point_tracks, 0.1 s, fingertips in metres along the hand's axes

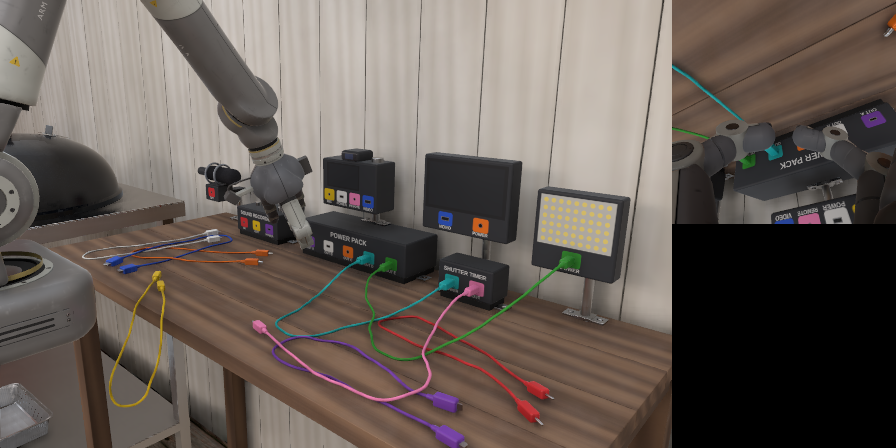R -66 28 1087, 31 83 45, -30 -37 88, 16, tips 0 -21 158, 30 122 159, 0 18 160, -30 121 160. Base. Camera 392, 0 -97 -25
0: (279.2, 183.9, 1.032)
1: (303.5, 240.9, 1.071)
2: (298.9, 233.8, 1.102)
3 thumb: (0.000, -0.021, 0.158)
4 index: (0.030, 0.122, 0.159)
5 middle: (0.000, 0.018, 0.160)
6 ring: (-0.030, 0.121, 0.160)
base: (0.000, 0.000, 0.000)

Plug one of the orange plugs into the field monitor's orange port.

0: (262.1, 182.1, 1.060)
1: (286.5, 238.6, 1.094)
2: (284.3, 231.7, 1.126)
4 index: (0.030, 0.126, 0.155)
5 middle: (0.000, 0.019, 0.160)
6 ring: (-0.030, 0.125, 0.156)
